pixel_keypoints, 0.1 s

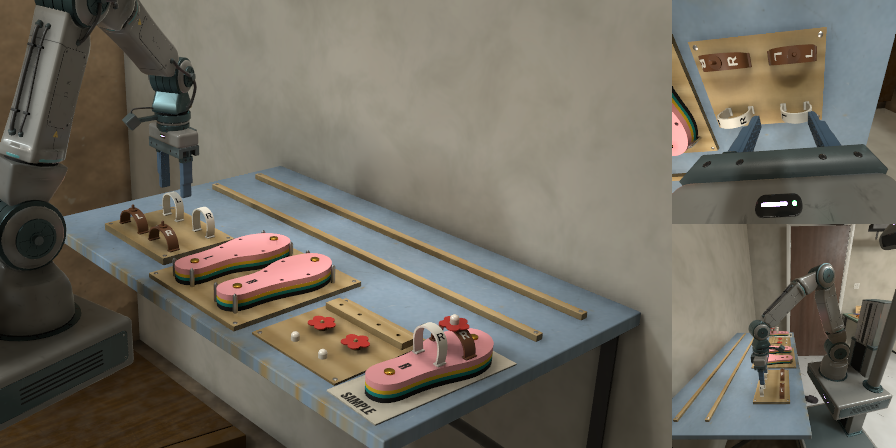R -320 -76 1885, -3 93 36, -66 -29 70, 68. Base. Camera 719, 3 -93 -37

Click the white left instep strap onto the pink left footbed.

R335354508349449508326431508
